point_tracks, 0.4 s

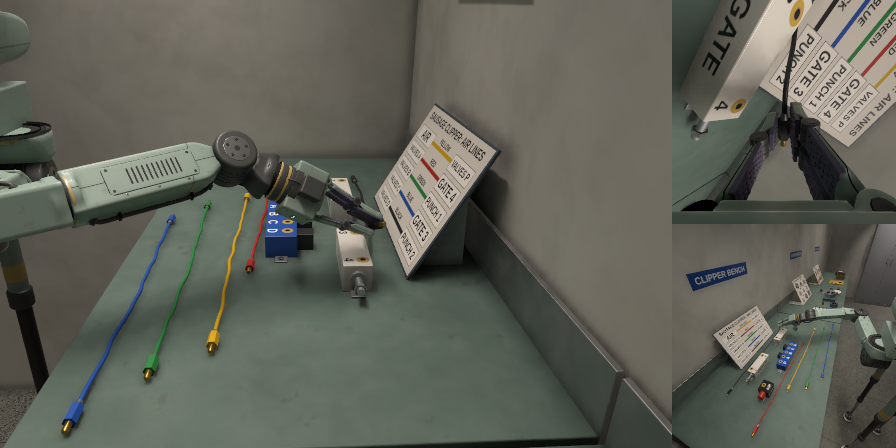R 50 -2 911, 87 40 30, 32 -90 29, 14. Base. Camera 452, 2 -93 -38
0: (301.3, 192.2, 0.875)
1: (361.5, 231.2, 0.906)
2: (367.6, 212.9, 0.916)
base: (0.000, 0.000, 0.000)

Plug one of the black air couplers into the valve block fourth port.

0: (276.9, 196.9, 0.862)
1: (338.7, 222.5, 0.918)
2: (339.6, 211.6, 0.925)
